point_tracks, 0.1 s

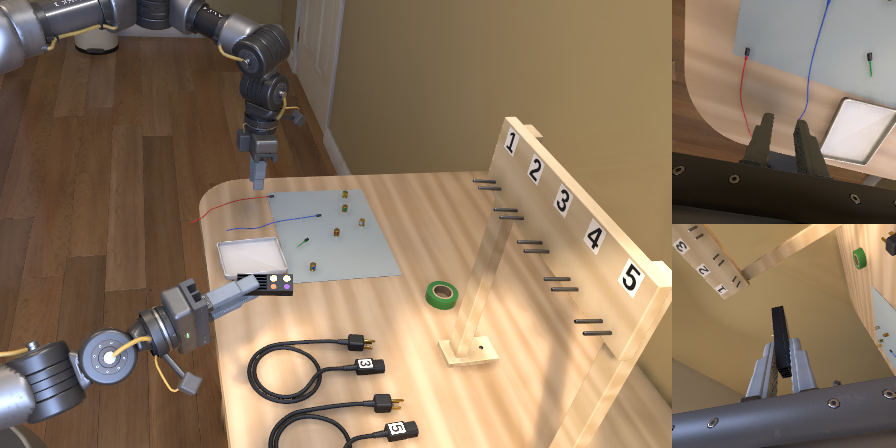R -125 93 936, 84 -38 40, -11 59 80, 14. L -166 -92 1369, -14 81 56, 32 57 -75, 24. Camera 851, 12 -80 -59
0: (169.7, 324.6, 0.889)
1: (248.1, 281.3, 0.923)
2: (248.0, 293.6, 0.950)
10: (260.1, 127.6, 1.301)
11: (258.1, 184.6, 1.352)
12: (253.2, 173.6, 1.385)

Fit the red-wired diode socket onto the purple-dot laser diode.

0: (169.6, 324.3, 0.889)
1: (248.0, 283.6, 0.928)
2: (247.9, 290.8, 0.944)
10: (272.7, 124.4, 1.347)
11: (267.7, 179.2, 1.399)
12: (263.9, 168.3, 1.432)
